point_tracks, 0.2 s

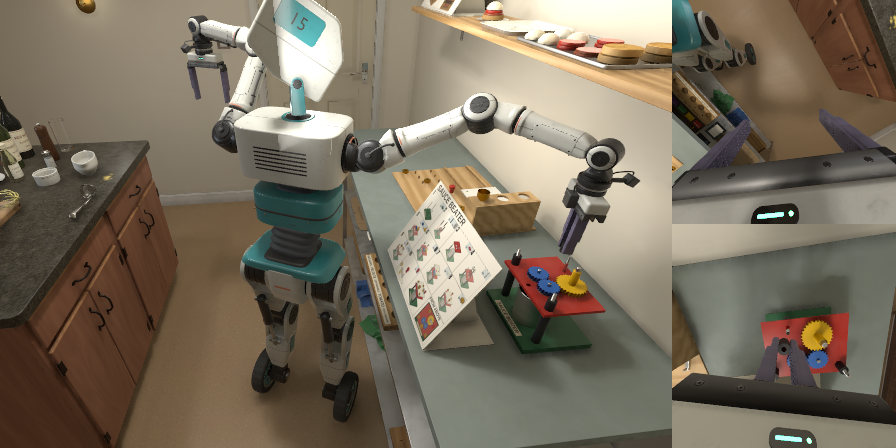R 600 58 1010, 0 82 57, -16 56 -81, 19. L -492 -503 1546, 1 83 56, -94 -19 29, 128. Base. Camera 835, -1 -83 -56
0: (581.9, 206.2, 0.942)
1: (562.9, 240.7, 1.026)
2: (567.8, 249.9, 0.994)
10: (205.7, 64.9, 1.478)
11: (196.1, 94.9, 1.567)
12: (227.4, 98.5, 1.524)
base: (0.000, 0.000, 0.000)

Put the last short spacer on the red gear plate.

0: (582.9, 207.1, 0.939)
1: (565.1, 244.0, 1.015)
2: (567.7, 248.7, 0.998)
10: (205.8, 65.0, 1.479)
11: (196.1, 95.0, 1.568)
12: (227.5, 98.6, 1.525)
